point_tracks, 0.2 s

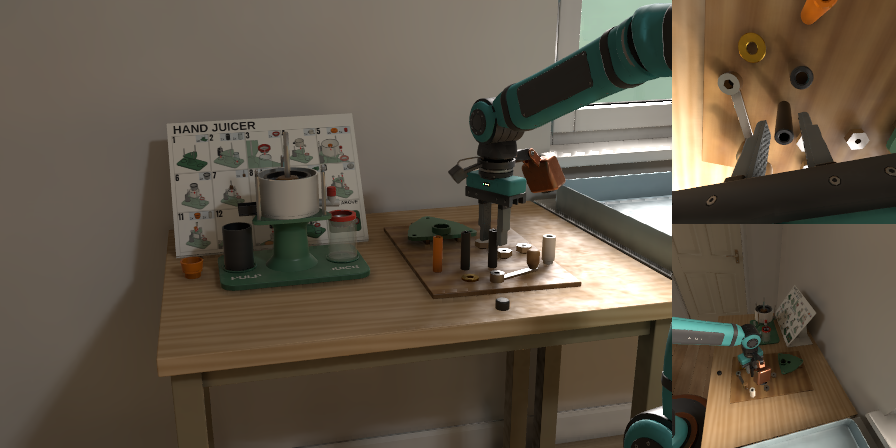R 302 24 1394, 3 96 29, -58 -22 78, 32. Camera 505, -3 -96 -29
0: (494.9, 174.5, 1.359)
1: (503.0, 238.8, 1.373)
2: (482.6, 232.5, 1.414)

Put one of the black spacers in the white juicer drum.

0: (494.4, 174.5, 1.359)
1: (498.0, 237.4, 1.382)
2: (486.6, 233.9, 1.405)
